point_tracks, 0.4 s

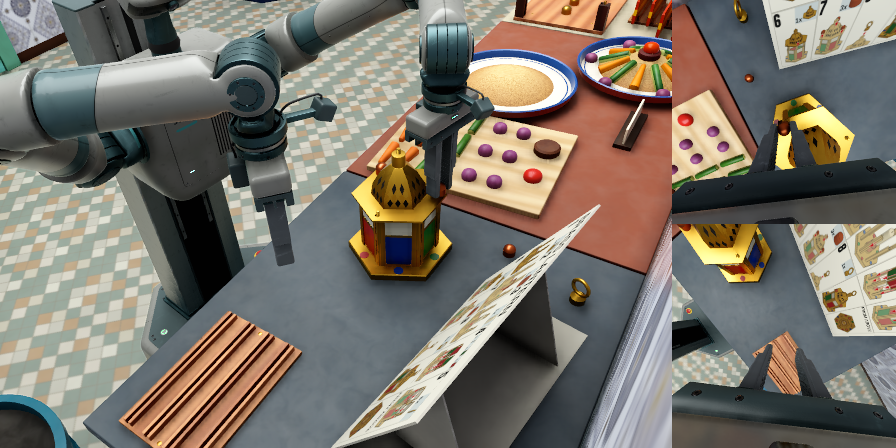R -77 28 805, 8 74 67, 23 64 -73, 42. L 184 -69 1012, 8 74 67, -74 50 -46, 22. Base. Camera 794, -8 -74 -67
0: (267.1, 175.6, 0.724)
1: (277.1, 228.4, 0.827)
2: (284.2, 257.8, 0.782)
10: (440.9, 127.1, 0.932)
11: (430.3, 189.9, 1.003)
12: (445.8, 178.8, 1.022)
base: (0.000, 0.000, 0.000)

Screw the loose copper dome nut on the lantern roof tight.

0: (267.1, 175.4, 0.724)
1: (277.1, 228.3, 0.828)
2: (284.1, 257.6, 0.782)
10: (441.0, 127.3, 0.932)
11: (439.1, 194.7, 0.991)
12: (437.0, 174.6, 1.033)
